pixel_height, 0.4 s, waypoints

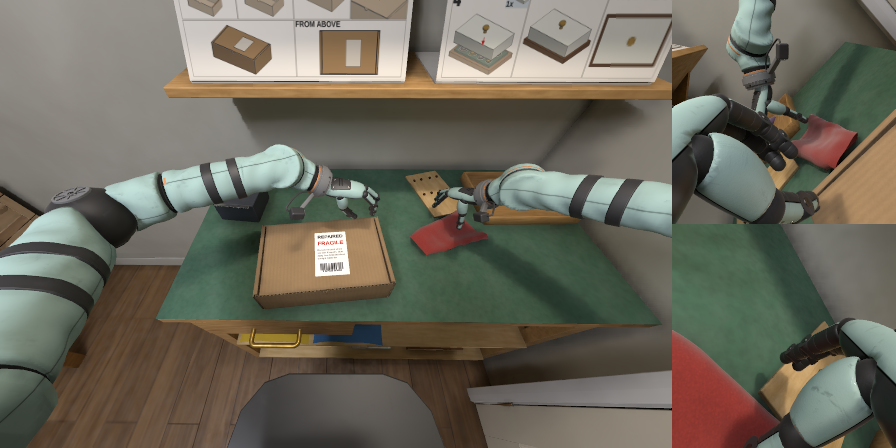R 310 476 407, 0 100 0, -44 0 90, 80, tips 13 -7 104, 18 83 106, 4 88 106. L 61 393 341, 39 92 2, -92 39 -3, 29, tips 12 -19 104, 18 -60 105, 3 -60 105. Base. Head 0 43. Camera 537, 0 79 62, 100 0 0

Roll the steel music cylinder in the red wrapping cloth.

R445216048500499500472t500515500i500486499m500482500 L362212144500500500501t500499500i500501500m500500500 B500500500 E499500
